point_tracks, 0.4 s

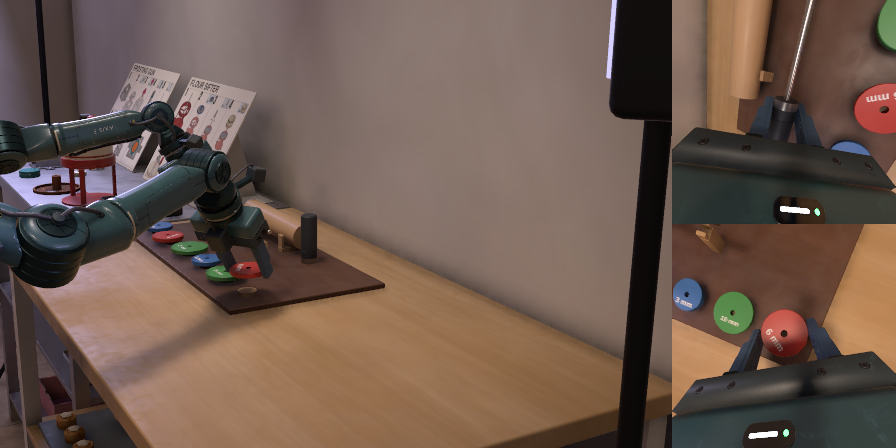R -144 70 1521, 25 72 65, 88 11 -46, 61. L -252 -41 1907, 51 83 24, -78 56 -29, 30. Base. Camera 508, 0 -97 -25
0: (223.3, 212.2, 1.443)
1: (226.6, 262.2, 1.539)
2: (268.0, 268.9, 1.502)
10: (180.2, 153.6, 1.878)
11: (202.4, 209.8, 1.900)
12: (222.1, 196.5, 1.914)
base: (0.000, 0.000, 0.000)

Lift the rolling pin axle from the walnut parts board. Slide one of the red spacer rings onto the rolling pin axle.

0: (193.3, 219.4, 1.380)
1: (205.6, 255.3, 1.491)
2: (244.5, 258.8, 1.465)
10: (170.3, 150.9, 1.849)
11: (204.2, 201.9, 1.854)
12: (218.3, 189.3, 1.861)
